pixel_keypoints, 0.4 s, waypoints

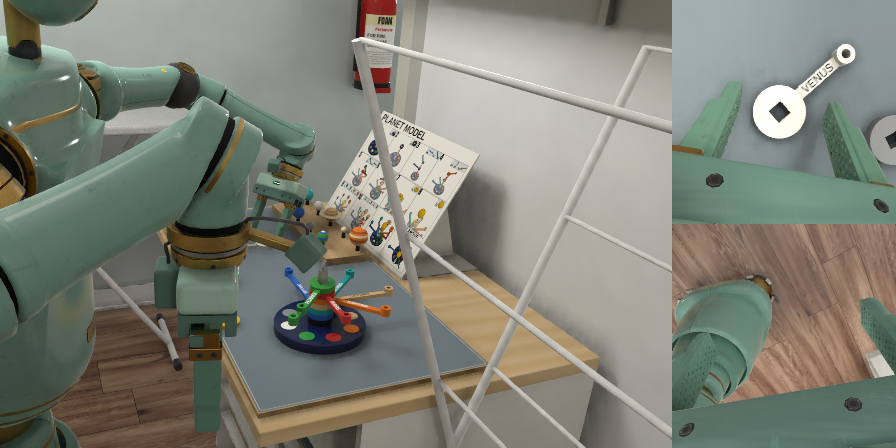R -116 138 607, -7 93 36, 15 37 -92, 110. L -156 16 1466, -34 94 -9, -84 -25 49, 62. Base. Camera 601, 7 -93 -36

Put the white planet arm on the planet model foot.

R373546500 L447448504414515505443530505 B500500500
